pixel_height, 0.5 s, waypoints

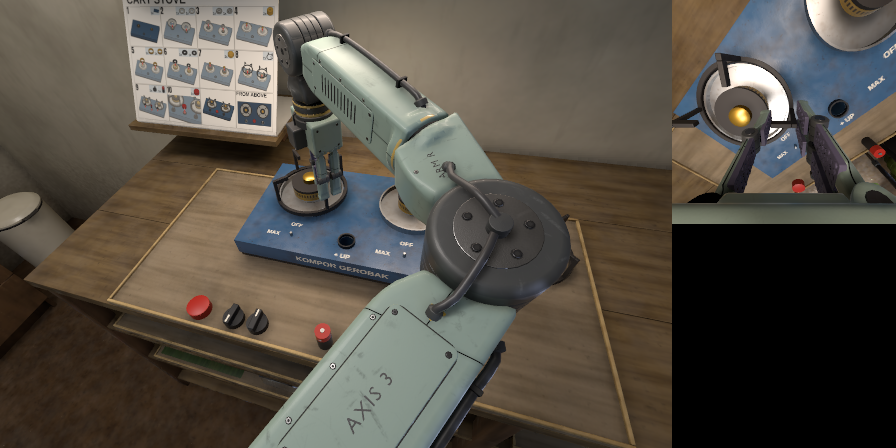R -54 407 477, 0 100 0, 48 0 -88, 31. Base. Camera 554, -6 74 67, 100 8 0

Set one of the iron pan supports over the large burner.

R323185138500501500490 B500500500
